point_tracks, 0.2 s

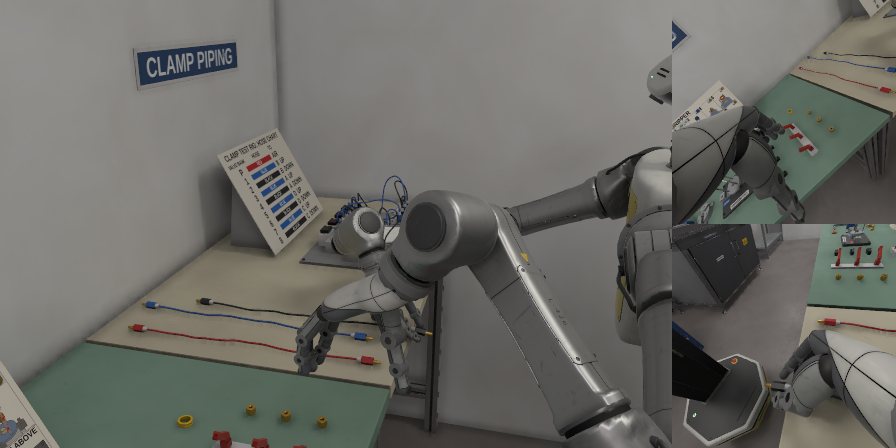R 163 211 1257, 63 71 30, -29 58 -76, 12, tips 15 31 134, 17 70 136, 7 47 81, -11 43 71. L 29 180 776, 1 95 32, 89 13 -43, 104, tips 9 10 133, 25 -112 135, 7 -113 135, -11 -113 131. Base. Camera 1469, -1 -95 -32
0: (379.6, 287.3, 1.221)
1: (417.5, 322.5, 1.270)
2: (414.5, 333.8, 1.245)
3: (0.015, 0.031, 0.134)
4: (0.017, 0.070, 0.136)
5: (0.007, 0.047, 0.081)
6: (-0.011, 0.043, 0.071)
10: (357.9, 278.8, 0.737)
11: (405.1, 379.8, 0.749)
12: (314.2, 356.8, 0.802)
13: (0.009, 0.010, 0.133)
14: (0.025, -0.112, 0.135)
15: (0.007, -0.113, 0.135)
16: (-0.011, -0.113, 0.131)
base: (0.000, 0.000, 0.000)

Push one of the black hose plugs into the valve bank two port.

0: (379.7, 287.6, 1.221)
1: (417.4, 322.9, 1.270)
2: (414.5, 333.9, 1.246)
3: (0.016, 0.032, 0.134)
4: (0.016, 0.069, 0.136)
5: (0.007, 0.046, 0.081)
10: (357.8, 279.0, 0.737)
11: (405.0, 379.9, 0.749)
12: (314.1, 356.9, 0.802)
